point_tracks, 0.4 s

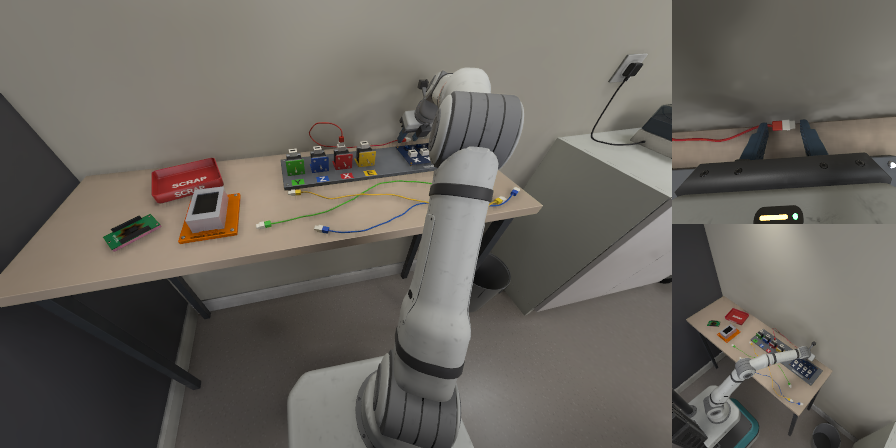R 246 -295 838, -12 20 97, 97 -16 15, 45. Base. Head -10 45. Camera 400, 0 -71 -71
0: (423.4, 114.9, 0.721)
1: (398.0, 137.9, 0.833)
2: (415.6, 135.8, 0.843)
base: (0.000, 0.000, 0.000)
head: (-0.183, 0.785)

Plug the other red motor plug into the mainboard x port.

0: (423.3, 114.9, 0.722)
1: (404.0, 137.3, 0.837)
2: (409.6, 136.6, 0.840)
